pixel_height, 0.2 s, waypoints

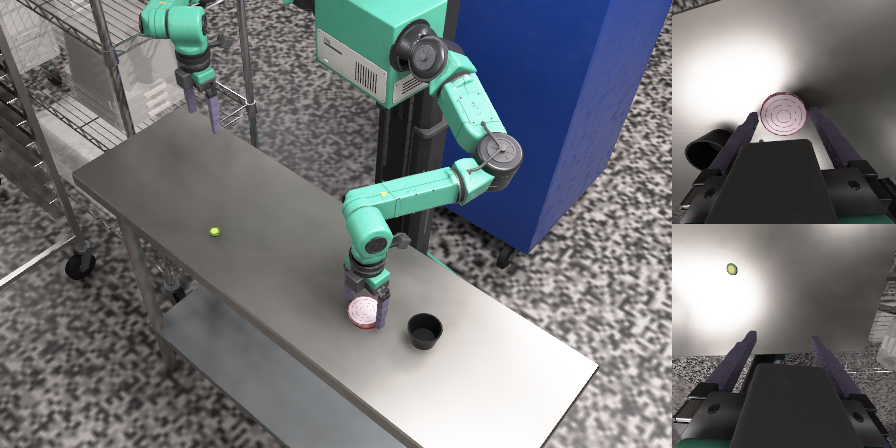R -279 974 1196, 0 100 0, -66 0 75, 80. L 66 1140 810, 0 100 0, -66 0 75, 77. Camera 1164, 1 74 67, 100 -1 0

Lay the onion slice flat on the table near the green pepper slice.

R203116189500500500500 L364308022500500501500
